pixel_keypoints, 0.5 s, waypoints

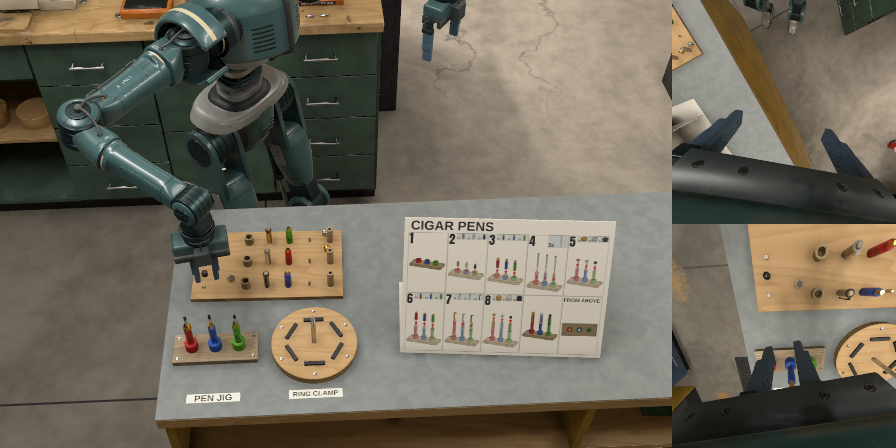R -272 106 1675, 1 68 73, 98 -16 14, 27. L 240 -415 1824, 1 68 74, 58 -60 55, 110. Base. Camera 1441, -1 -68 -74

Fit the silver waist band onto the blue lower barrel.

R385511565381568561402560563 L608160500 B500500500
